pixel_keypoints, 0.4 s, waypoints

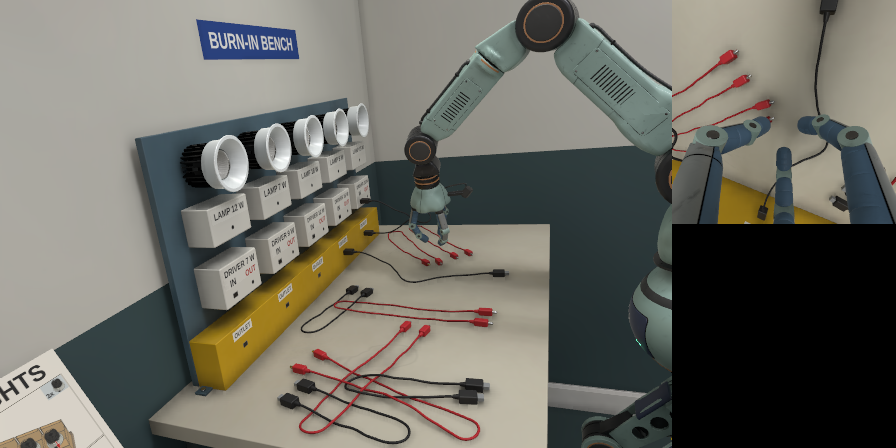R 254 31 1247, 23 85 48, -62 51 -60, 34, tips 0 -25 147, 22 13 147, -22 13 147. Base. Camera 1298, -13 -95 -27

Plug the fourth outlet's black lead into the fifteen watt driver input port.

R595458501622509473607525494t500500500i500500499m500500500 B500500500
